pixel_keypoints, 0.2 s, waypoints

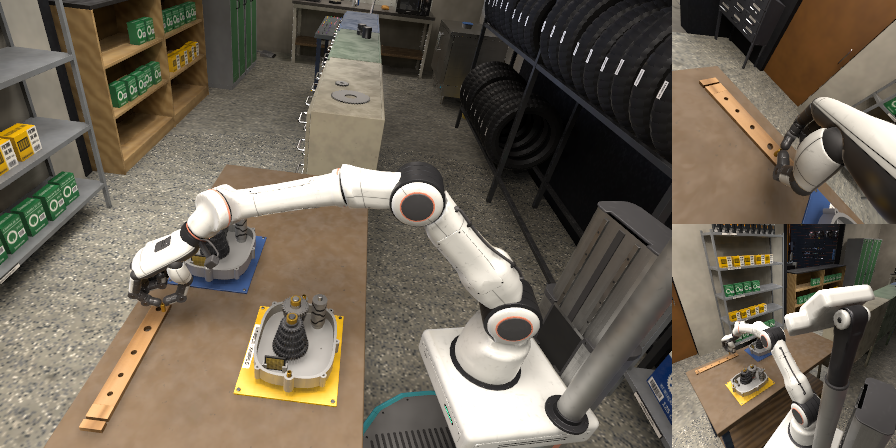R -408 188 985, -14 81 56, -97 1 -26, 0, tips 24 53 155, 26 76 157, 10 64 89, -15 61 80, -31 59 72. Base. Camera 839, 10 -82 -57

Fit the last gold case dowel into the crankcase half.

R336535543346591540335594537t501508496i501492496m500500500r500500500l501500500
